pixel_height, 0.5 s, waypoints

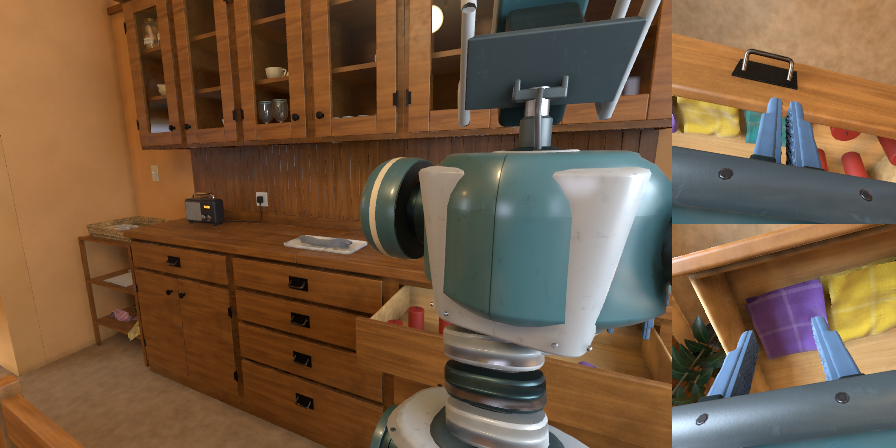R 626 402 740, 0 100 0, -87 0 49, 50. L 329 415 774, 8 99 15, -87 0 49, 6. Base. Camera 599, -1 20 98, 100 3 0

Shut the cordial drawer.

R626328197500500500500 L480350146508500496502 B500500500
